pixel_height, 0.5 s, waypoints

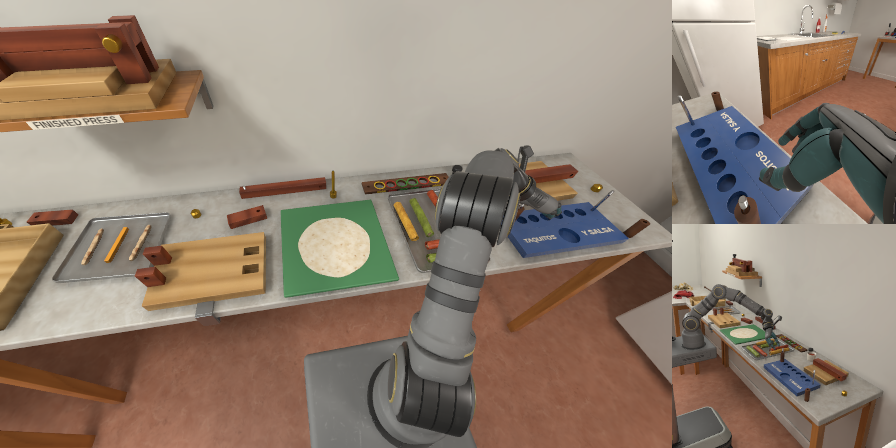R 532 497 471, 55 73 40, 59 0 -81, 21, tips 13 16 104, 13 63 106, 5 37 62. Base. Head -10 50. Camera 630, 0 77 64, 100 0 0

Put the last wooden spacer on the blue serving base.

R557217119500507500501t500500500i500500500m500500500 B500500500 E500500
